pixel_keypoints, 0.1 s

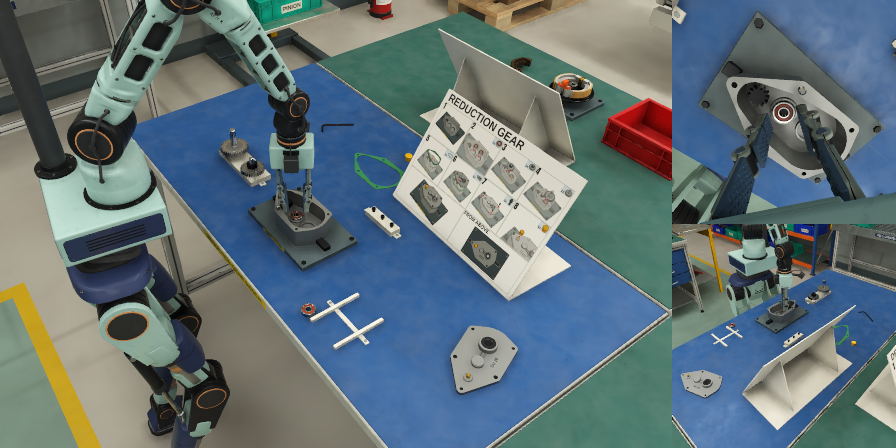R -96 -49 1531, 1 74 67, 100 0 -1, 36. Base. Camera 1057, -1 -74 -67

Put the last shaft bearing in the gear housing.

R455396481441459481476458482
